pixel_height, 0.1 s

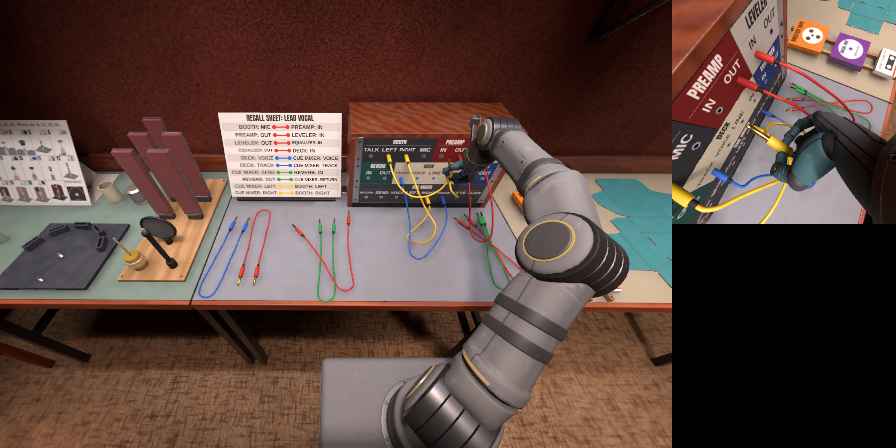R 313 478 598, -57 67 47, 76 64 -1, 0, tips 14 32 90, 17 51 91, 5 38 53. Base. Head 0 49. Camera 709, 0 75 66, 100 0 0

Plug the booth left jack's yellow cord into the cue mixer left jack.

R437181191501500500500t502509495i501491495 B500500500
